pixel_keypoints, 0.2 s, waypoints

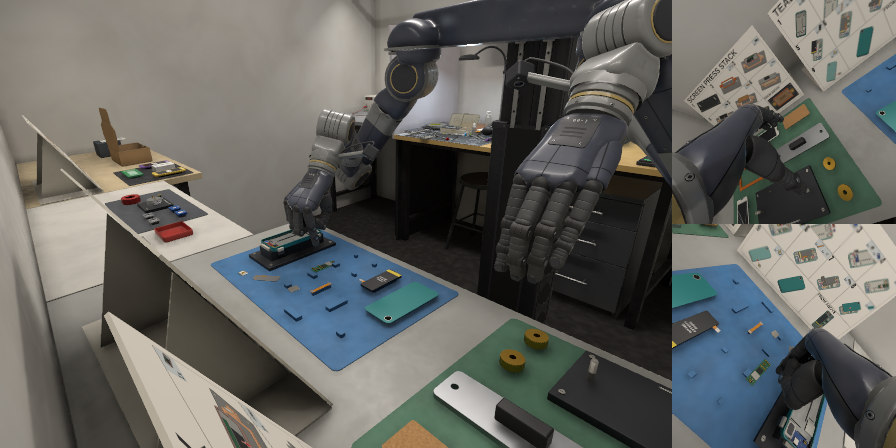R -43 32 799, 6 92 38, -58 34 -74, 0, tips 21 44 80, 17 48 124, 6 44 74, -10 40 66, -23 38 60. L 218 22 427, 5 92 38, 77 -28 57, 96, tips 15 12 123, 21 -106 124, 4 -106 125, -13 -107 122, -28 -104 102. Base. Camera 386, -5 -92 -38

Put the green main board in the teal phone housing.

R473438500t500500502i500503501m500500500r500501500l500500500 L715363501722506500670556500 B500500500
